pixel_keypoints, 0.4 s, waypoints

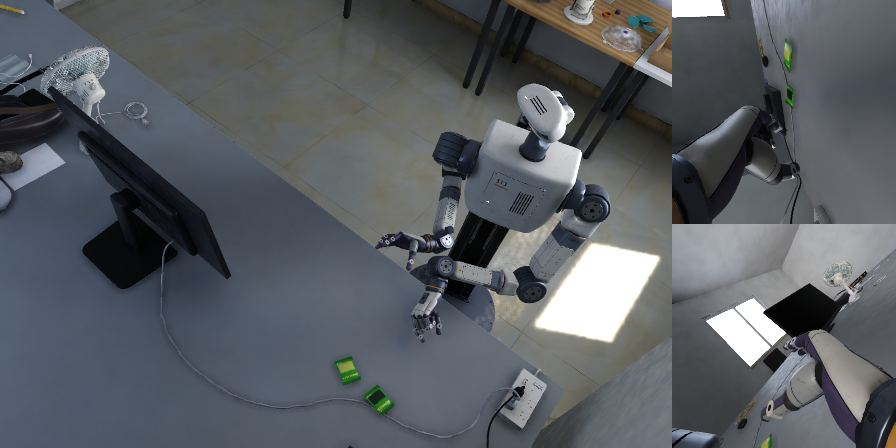R 196 103 1812, -52 59 -62, -75 -66 1, 96, tips 15 -12 123, 21 101 126, 4 107 125, -13 107 121, -28 104 102. L 302 355 1758, 32 95 7, 88 -32 35, 29, tips 15 -16 125, 15 -77 125, 6 -44 75, -10 -40 66, -22 -40 59. Base. Camera 1688, 10 -59 -80

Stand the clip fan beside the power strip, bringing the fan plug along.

R574513501571562501545528501t500500500i500504498m500500500r500500500l500499501 L581610500t500500500i500499500m500500500r500499501l500500500 B490469502
